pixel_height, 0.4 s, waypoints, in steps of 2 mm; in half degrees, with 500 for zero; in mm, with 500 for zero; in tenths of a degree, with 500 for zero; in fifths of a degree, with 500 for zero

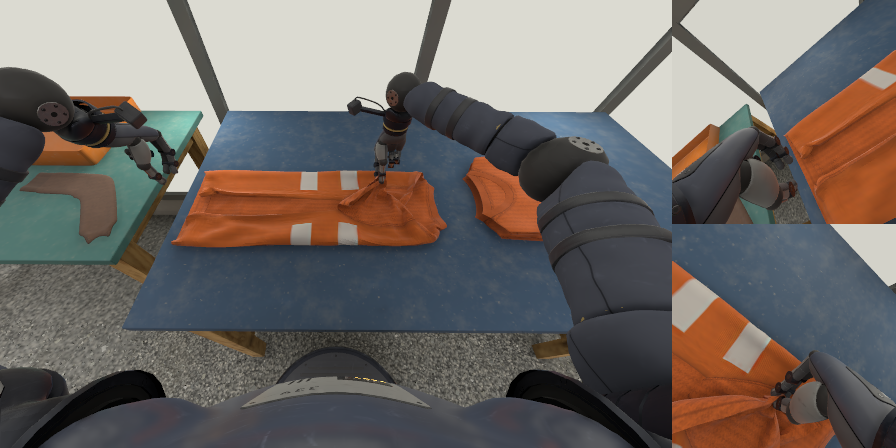R 125 469 484, 0 82 -58, 0 58 82, 0, tips 15 39 125, 25 47 125, 7 50 127, -10 43 56, -22 42 51. L -375 363 389, 0 100 -9, -1 -9 -100, 21, tips 15 -29 124, 24 -65 126, 6 -65 125, -10 -40 66, -21 -39 60. Base. Head 0 55. Camera 1316, 0 82 57, 100 0 0

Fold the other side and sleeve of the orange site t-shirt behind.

R381177422487500499500t504536481i493485492m497480488r500500500l500499500 L164172476500500500499t500500500i500500500m500500500r500500500l500500500 B500500500
